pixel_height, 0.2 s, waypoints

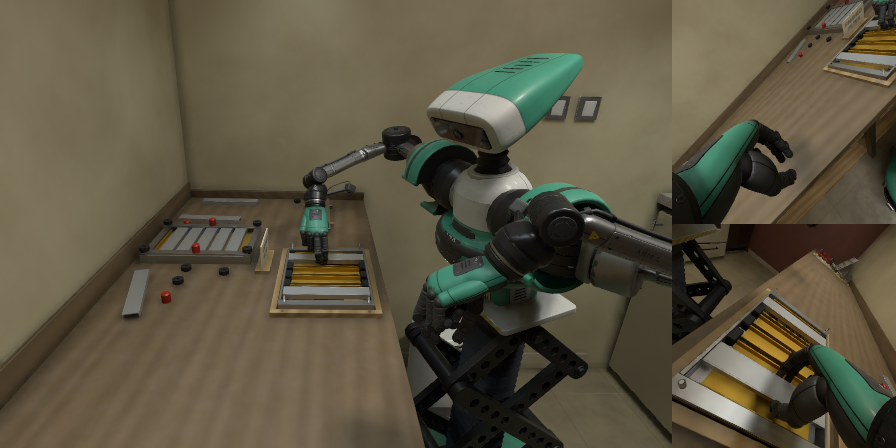R -26 543 1089, 5 100 0, 1 0 -100, 32, tips 14 21 124, 24 68 126, 6 69 125, -10 43 56, -22 41 51. L 170 378 518, 1 100 0, 98 -1 -21, 16, tips 15 -31 125, 23 -62 126, 7 -62 126, -10 -40 66, -21 -39 59. Base. Camera 573, 1 38 93, 100 -3 0

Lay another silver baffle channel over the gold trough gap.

R321255030500500500505t500497500i500503500m500503500r500500500l500500500 L446332194500500500501t500500500i500500500m500500500r500500500l500500499 B500500500
